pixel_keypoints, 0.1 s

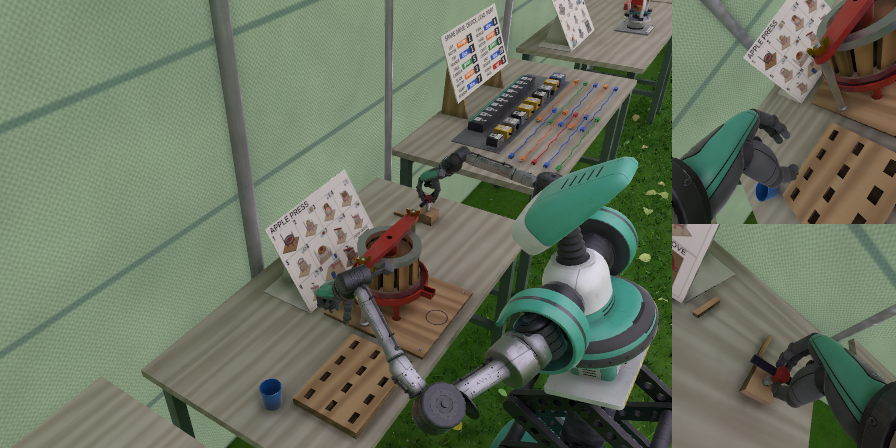R 337 -95 2265, 4 82 57, -82 -30 50, 22, tips 15 27 124, 24 64 126, 6 64 125, -10 40 66, -21 39 60. L 10 229 1588, 4 82 57, 49 48 -73, 42, tips 15 -18 124, 24 -75 125, 6 -75 125, -10 -40 66, -21 -39 60. Base. Camera 1309, -4 -82 -57

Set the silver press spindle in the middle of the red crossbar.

R592417500594461502588458498t500499500i500495500m500495500r500500500l500500500 L501578500508641502498622498t500499500i500500500r500500500l500500500 B500500500
